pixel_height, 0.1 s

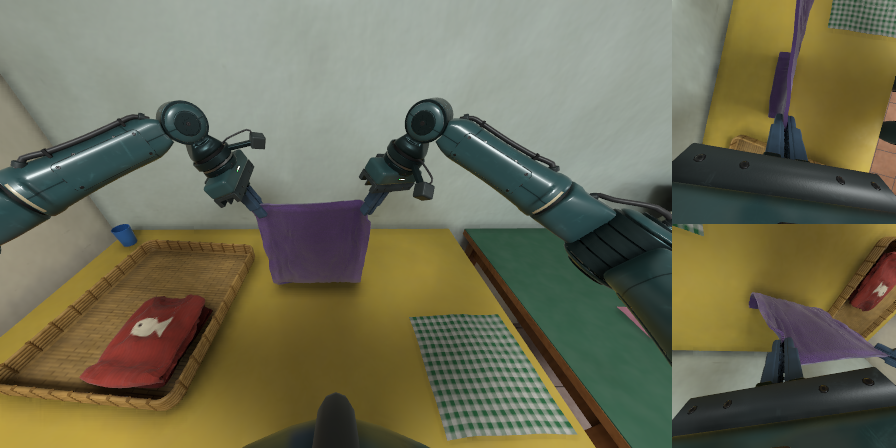R 71 269 428, -37 91 19, -81 -22 -54, 4. L -166 272 424, 37 91 19, 3 19 -98, 3. Base. Head 0 36. Camera 605, 0 59 81, 100 0 0

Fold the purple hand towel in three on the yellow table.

R368220316499497499496 L259223312498501501497 B500500500
